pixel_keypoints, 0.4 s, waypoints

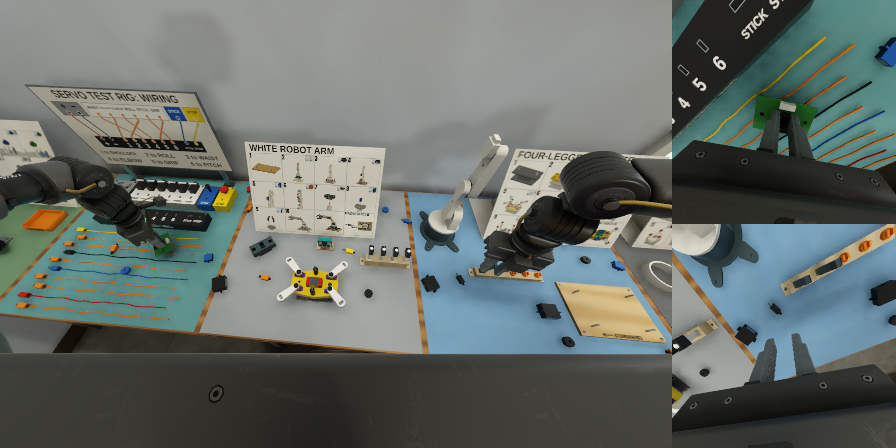R 393 113 566, 0 58 82, 95 27 -19, 23. L -572 59 726, 0 58 82, 54 69 -48, 13. Base. Head 0 55. Camera 1473, 0 -57 -82

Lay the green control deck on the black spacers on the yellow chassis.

R686530501 L296475381326518401325511394 B500500500
